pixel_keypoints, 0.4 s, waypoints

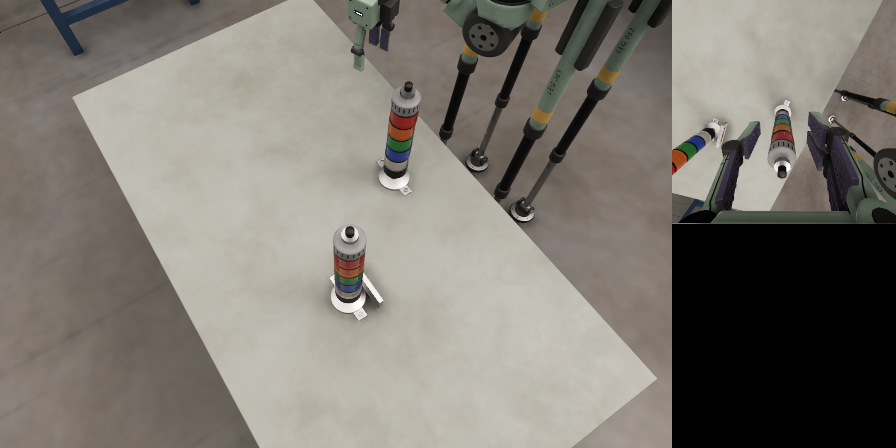R 65 -335 1009, 2 45 89, 58 -74 36, 60. Base. Camera 1117, -1 -45 -89

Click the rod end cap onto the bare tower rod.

R533163501519259501541221501 B500500500
